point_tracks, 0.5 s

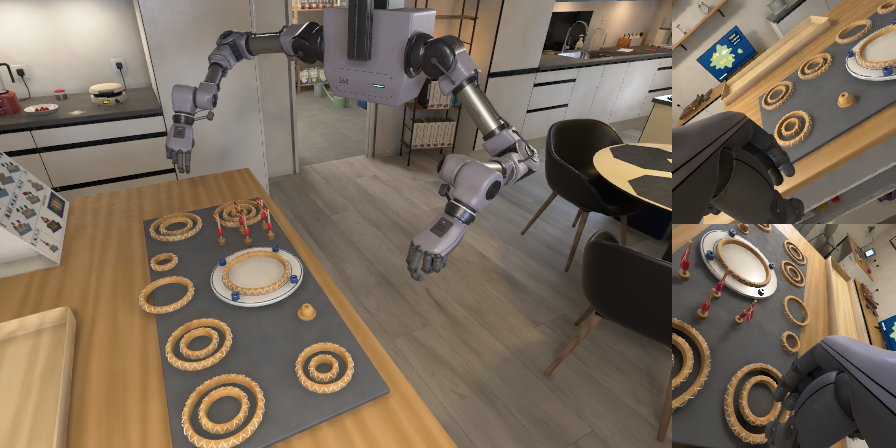R -495 -189 1313, -20 75 62, 11 65 -75, 19, tips 15 30 124, 22 64 125, 5 64 125, -11 40 67, -27 38 60. L 195 103 880, -1 85 53, 86 -26 44, 22, tips 15 -28 125, 22 -66 126, 5 -66 125, -11 -40 66, -27 -38 59. Base. Camera 1583, 1 -85 -53
0: (184.1, 133.5, 1.238)
1: (186.5, 162.8, 1.327)
2: (184.4, 169.3, 1.298)
3: (0.015, 0.030, 0.124)
4: (0.022, 0.064, 0.125)
5: (0.005, 0.064, 0.125)
6: (-0.011, 0.040, 0.067)
7: (-0.027, 0.038, 0.060)
10: (430.3, 223.4, 0.817)
11: (430.1, 266.4, 0.890)
12: (415.6, 272.4, 0.871)
13: (0.015, -0.028, 0.125)
14: (0.022, -0.066, 0.126)
15: (0.005, -0.066, 0.125)
16: (-0.011, -0.040, 0.066)
17: (-0.027, -0.038, 0.059)
base: (0.000, 0.000, 0.000)

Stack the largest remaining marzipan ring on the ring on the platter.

0: (192.7, 147.9, 1.317)
1: (192.2, 172.3, 1.410)
2: (195.2, 179.4, 1.389)
3: (0.015, 0.029, 0.124)
6: (-0.011, 0.039, 0.066)
10: (430.3, 223.5, 0.817)
11: (430.1, 266.4, 0.890)
12: (415.5, 272.5, 0.871)
15: (0.005, -0.065, 0.125)
